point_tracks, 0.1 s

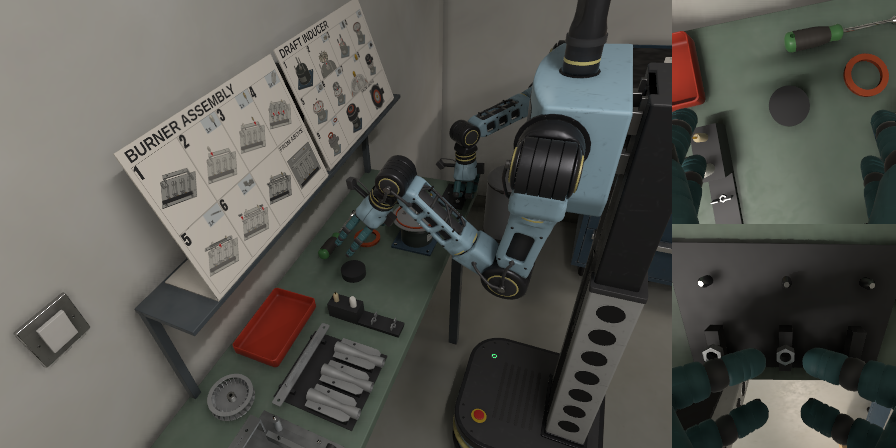R 416 -87 1423, 20 79 58, 43 -61 67, 20, tips 19 -18 109, 19 18 109, -19 18 109, -19 -18 109. L 62 18 1083, -26 51 82, 65 -54 54, 112, tips 19 66 131, 19 -66 131, -19 -66 131, -19 66 132. Base. Camera 876, -13 -78 -62
0: (465.0, 162.9, 1.353)
1: (464.8, 199.2, 1.410)
2: (467.8, 192.1, 1.436)
3: (0.019, -0.018, 0.109)
4: (0.019, 0.018, 0.109)
5: (-0.019, 0.018, 0.109)
6: (-0.019, -0.018, 0.109)
10: (377.7, 203.3, 0.984)
11: (377.2, 215.9, 1.118)
12: (343.5, 245.9, 1.047)
13: (0.019, 0.066, 0.131)
14: (0.019, -0.066, 0.131)
15: (-0.019, -0.066, 0.131)
16: (-0.019, 0.066, 0.132)
base: (0.000, 0.000, 0.000)

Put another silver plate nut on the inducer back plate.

0: (465.0, 162.8, 1.353)
1: (465.2, 198.2, 1.413)
2: (467.5, 192.9, 1.433)
3: (0.019, -0.013, 0.109)
4: (0.019, 0.013, 0.109)
5: (-0.019, 0.013, 0.109)
6: (-0.019, -0.014, 0.109)
10: (377.8, 203.3, 0.984)
11: (377.2, 215.9, 1.118)
12: (343.5, 245.9, 1.047)
16: (-0.019, 0.066, 0.131)
